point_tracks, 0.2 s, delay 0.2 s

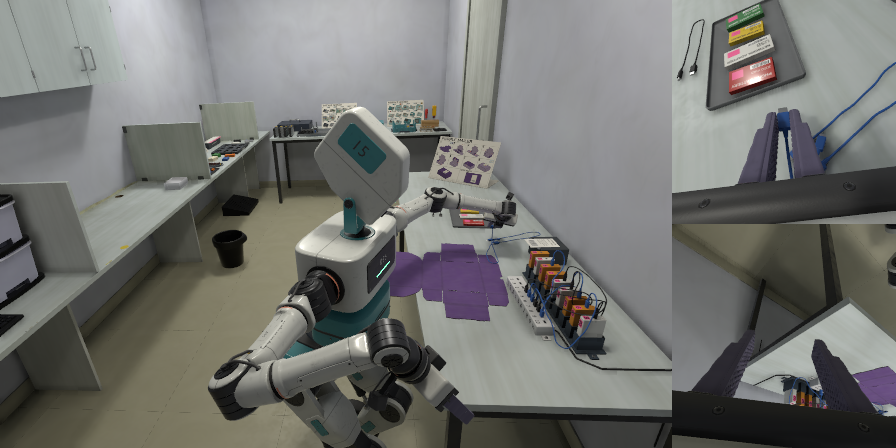R 228 350 780, 56 62 56, -45 -34 83, 70. L 723 4 1826, 15 24 96, 95 23 -20, 15. Base. Camera 860, -6 -91 -40
0: (424.3, 375.8, 0.713)
1: (467.1, 417.0, 0.743)
2: (435.5, 384.7, 0.817)
10: (497.9, 217.4, 1.711)
11: (495.3, 224.8, 1.822)
12: (487.5, 223.1, 1.829)
base: (0.000, 0.000, 0.000)

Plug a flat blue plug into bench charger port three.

0: (424.4, 375.8, 0.713)
1: (467.2, 417.0, 0.743)
2: (435.6, 384.7, 0.817)
10: (508.6, 207.3, 1.636)
11: (505.2, 217.4, 1.744)
12: (501.7, 214.3, 1.751)
